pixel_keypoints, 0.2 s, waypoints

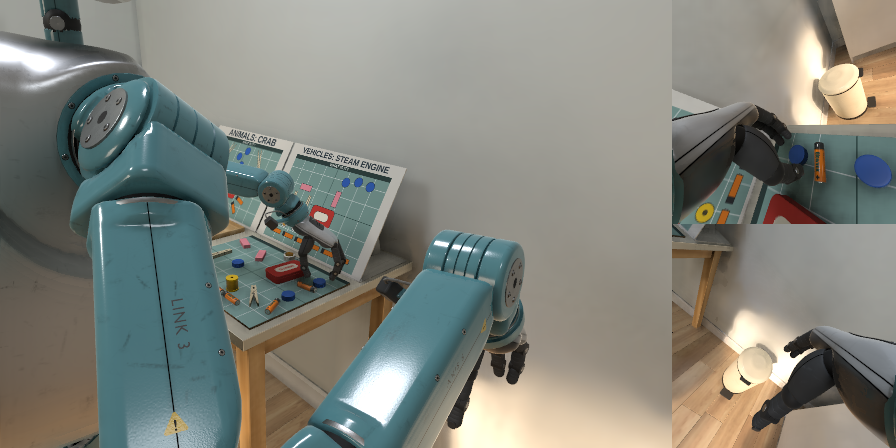R 172 198 522, -4 94 34, 71 -21 67, 96, tips 15 -12 123, 21 106 124, 4 106 125. L -37 114 1037, -5 94 34, -100 -4 -2, 42, tips 15 -18 124, 24 -76 125, 7 -76 126. Base. Camera 1242, 4 -94 -34

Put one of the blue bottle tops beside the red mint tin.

R661616500 L485509505471578505494580505t500499500i500501500m500501500 B500500500
